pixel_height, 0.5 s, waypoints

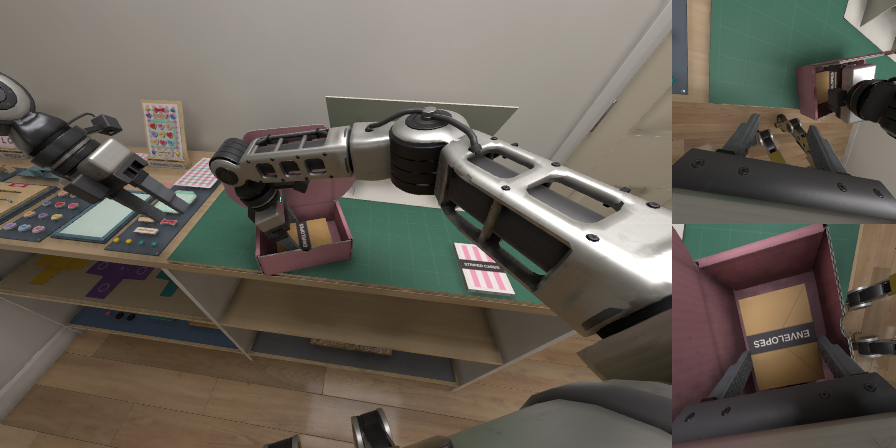R -96 384 349, 33 94 9, 24 1 -97, 88. L -301 266 300, 46 88 11, 88 -44 -18, 66. Base. Head -14 45. Camera 435, 0 71 71, 100 0 0

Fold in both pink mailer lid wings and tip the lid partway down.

R293231060500500500515 L167209169 E501500
